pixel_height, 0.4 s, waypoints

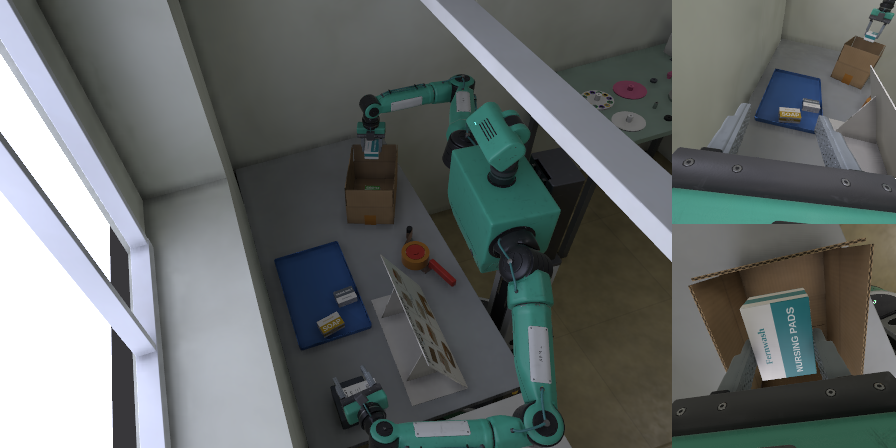R 32 1385 1614, 0 100 0, 99 0 -12, 57. L -72 1304 594, -38 26 89, 92 1 39, 70. Base. Camera 1635, -6 75 66, 100 8 0

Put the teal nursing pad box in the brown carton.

R372169118500500500497 L349376331500500500500 B500500500
